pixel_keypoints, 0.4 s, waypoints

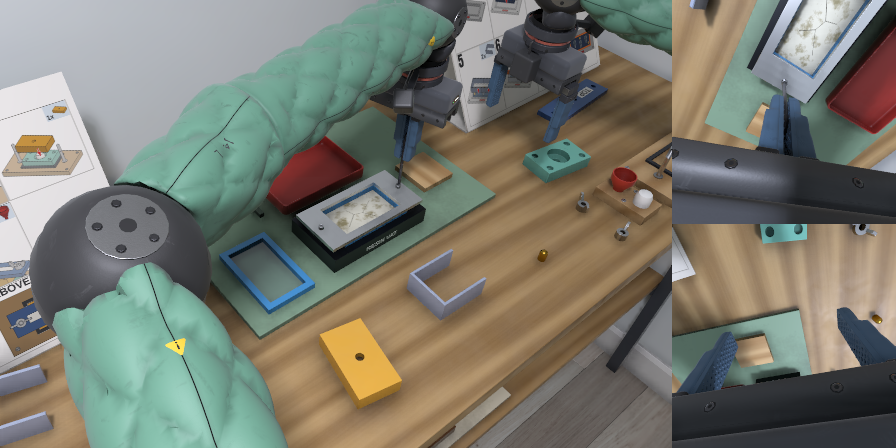R 280 -164 943, -6 71 70, 63 57 -52, 100. L 99 -107 894, -6 71 70, -85 -41 34, 4. Base. Camera 667, 6 -71 -70

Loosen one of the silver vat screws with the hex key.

R707229500 L581278498566382501569394495 B500500500
